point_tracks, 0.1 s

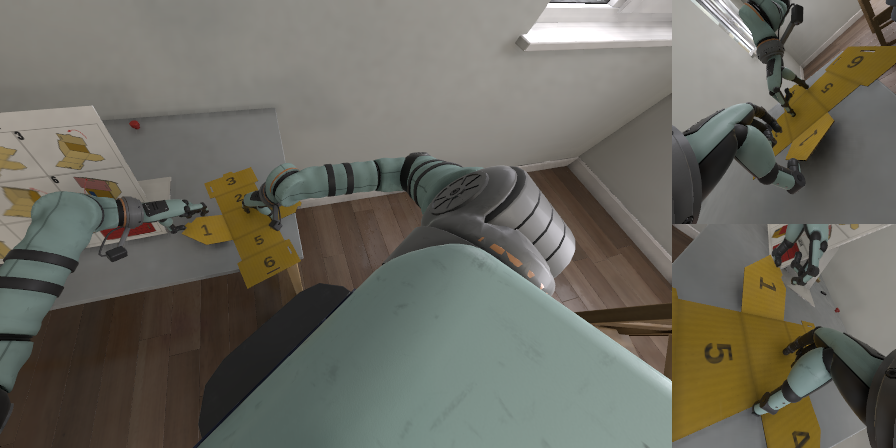R -215 -25 633, -10 45 89, -94 -33 6, 53, tips 13 -8 104, 13 78 106, 5 37 62. L -355 -5 565, 10 33 94, -81 58 -12, 29, tips 13 -10 91, 13 -68 91, 5 -37 62. Base. Camera 583, 9 -45 -89
0: (248.8, 189.3, 0.527)
1: (271.0, 218.3, 0.631)
2: (247.2, 209.8, 0.635)
3: (0.013, -0.008, 0.104)
4: (0.013, 0.078, 0.106)
5: (0.005, 0.037, 0.062)
10: (153.3, 200.8, 0.453)
11: (185.6, 226.5, 0.562)
12: (202.9, 215.3, 0.568)
13: (0.013, -0.010, 0.091)
14: (0.013, -0.068, 0.091)
15: (0.005, -0.037, 0.062)
base: (0.000, 0.000, 0.000)

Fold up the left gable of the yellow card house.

0: (249.4, 190.1, 0.530)
1: (271.3, 218.7, 0.634)
2: (248.8, 210.8, 0.639)
4: (0.015, 0.073, 0.107)
5: (0.005, 0.037, 0.063)
10: (151.9, 195.4, 0.442)
11: (188.5, 221.2, 0.553)
12: (204.9, 209.5, 0.556)
13: (0.013, -0.011, 0.090)
15: (0.005, -0.037, 0.063)
